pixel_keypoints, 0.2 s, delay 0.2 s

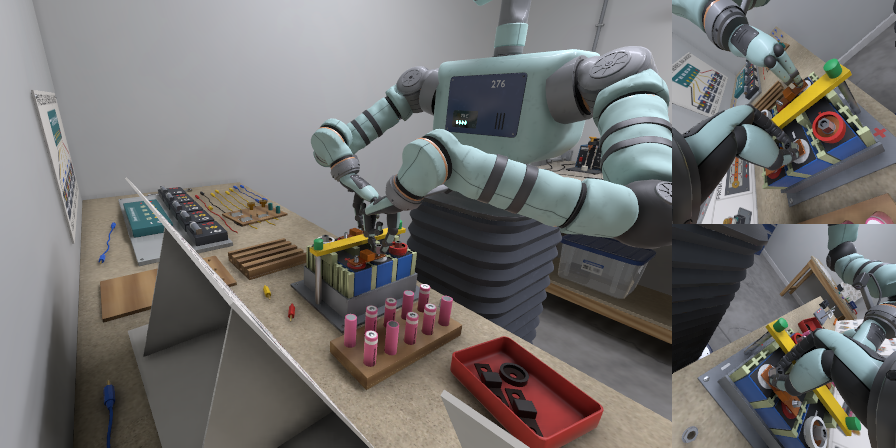R 65 3 744, -2 94 35, 72 26 -65, 2, tips 12 29 104, 13 49 105, 5 38 52. L 82 43 635, -2 94 33, 72 24 -65, 1, tips 14 -30 104, 13 -51 105, 6 -37 53. Base. Camera 378, 2 -94 -34

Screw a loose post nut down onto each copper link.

R531422501528499500528503500t503515495i503485494m500500500 L545441499541535500540530501t501486495i503514495m500500500 B500500500
